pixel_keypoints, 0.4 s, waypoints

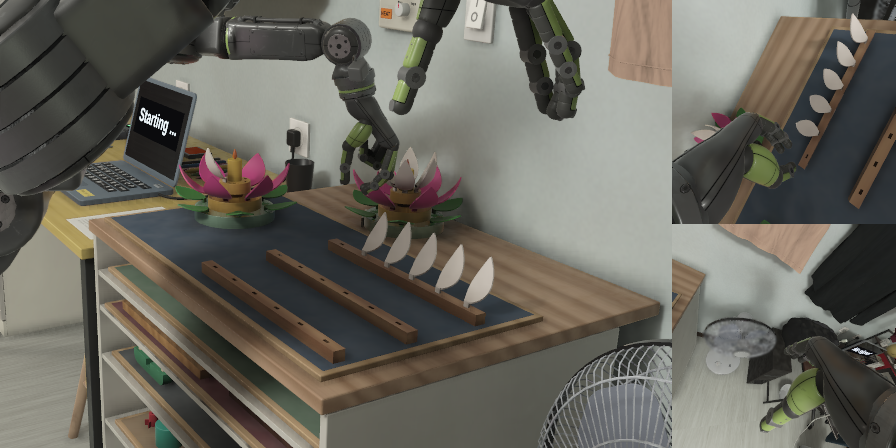R 108 -95 682, -3 96 29, 99 -2 17, 96, tips 15 -12 123, 21 106 124, 4 106 125, -13 107 122, -28 104 102. L 33 -69 1448, -41 88 23, -91 -37 -20, 21, tips 15 -29 124, 24 -65 125, 6 -65 125, -10 -40 66, -22 -39 59. Base. Camera 493, 4 -95 -29

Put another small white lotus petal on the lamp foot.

R652104499566312500711314500 L578348497541449478559459489t500500500i500500500m500500500r500500499l500500500 B500500500
